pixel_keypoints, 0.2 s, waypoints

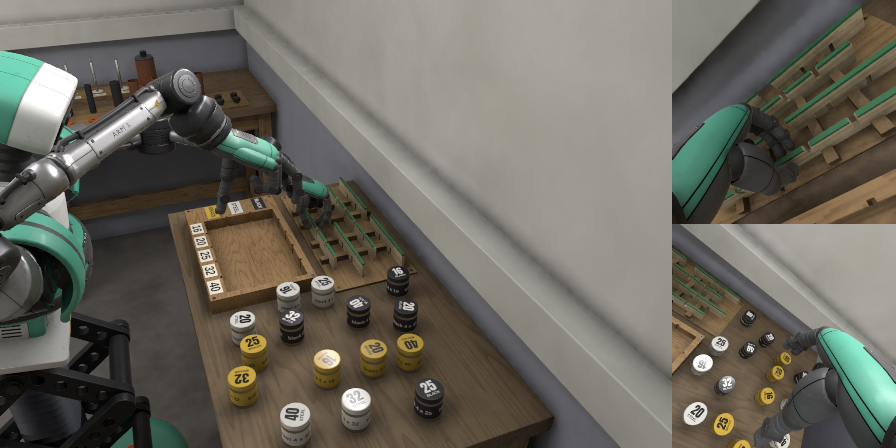R -124 -37 907, 1 84 54, 94 -19 29, 96, tips 15 -12 123, 24 105 124, 6 106 125, -10 40 67, -22 39 60. L -53 -2 1383, 0 84 54, -94 19 -30, 14, tips 15 -33 124, 23 -63 125, 7 -61 125, -10 -40 66, -21 -39 60. Base. Camera 1642, -1 -84 -54

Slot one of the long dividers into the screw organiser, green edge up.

R415359500t500500500i500500500m499500500r500500500l500500500 L476436503472502503483499502t500496500i500504500m500505500r500500500l500500500 B500500500
